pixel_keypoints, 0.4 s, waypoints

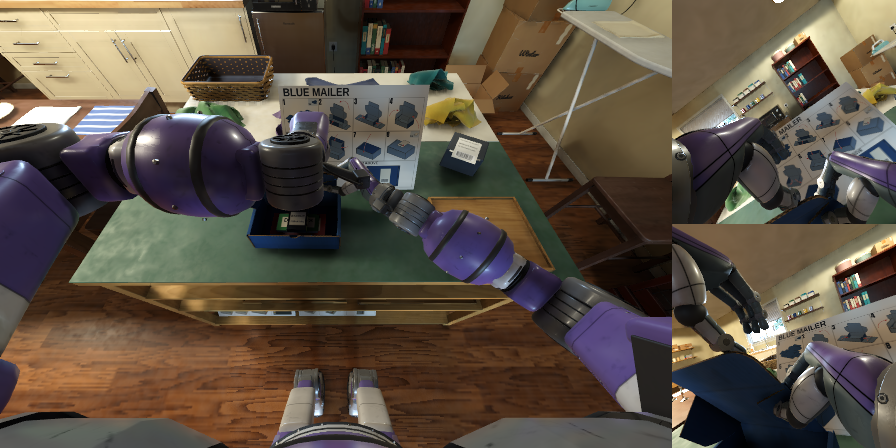R -25 -107 550, -87 9 49, 0 -98 18, 2, tips 13 31 123, 20 46 124, 2 48 124, -12 52 120. L -32 -144 457, 0 9 100, 0 100 -9, 45, tips 15 -17 125, 21 -77 126, 4 -77 125, -12 -78 122. Base. Head 0 57. Camera 577, 0 -54 -84

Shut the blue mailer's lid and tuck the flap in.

R534411514489437505489430508t498528489i499485492m503489493r500500500 L479390537484445533484395524t500501500i500500500m500500500r500500500 B500500500
